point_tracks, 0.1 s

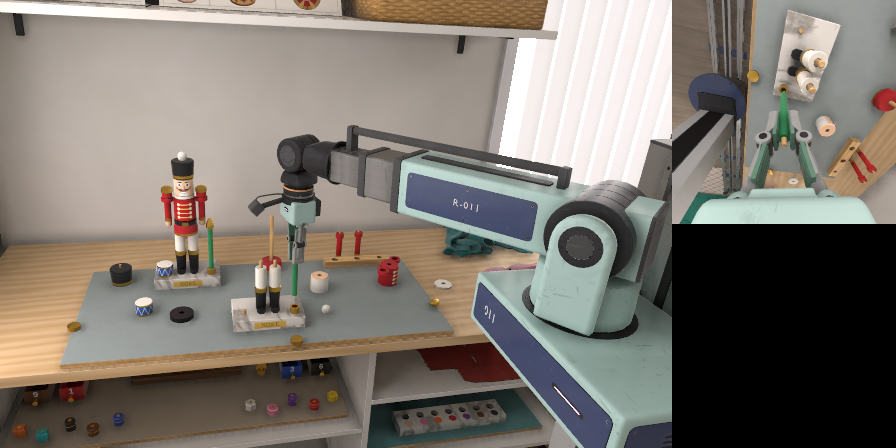R -87 67 1176, -7 92 38, -46 -37 81, 10. Base. Camera 705, 6 -92 -38
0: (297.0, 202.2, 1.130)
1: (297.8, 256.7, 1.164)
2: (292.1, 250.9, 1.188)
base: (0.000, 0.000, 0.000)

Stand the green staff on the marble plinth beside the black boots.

0: (297.3, 210.1, 1.137)
1: (297.1, 263.1, 1.175)
2: (293.4, 259.2, 1.191)
